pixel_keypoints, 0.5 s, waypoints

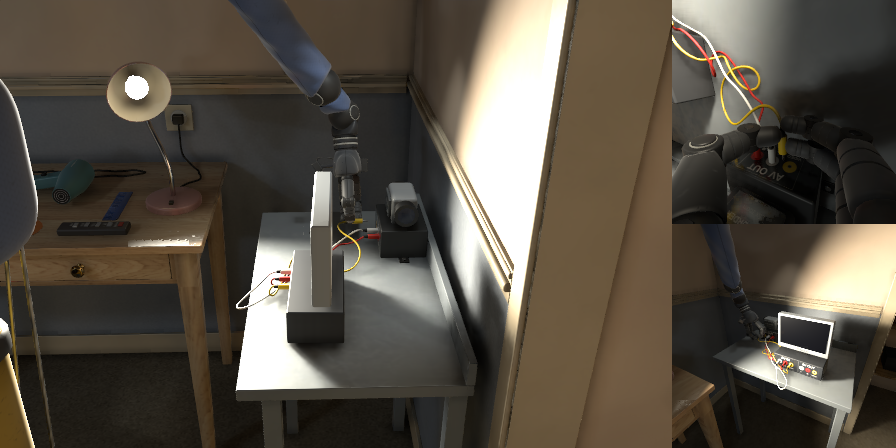R 37 -4 1621, 7 100 4, 7 -4 100, 1, tips 0 -15 158, 15 5 161, -15 13 161. Base. Camera 787, 0 -89 -46

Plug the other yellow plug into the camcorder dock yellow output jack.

R511427508514499508514499504t500505497i500495497m500494497 B500500500
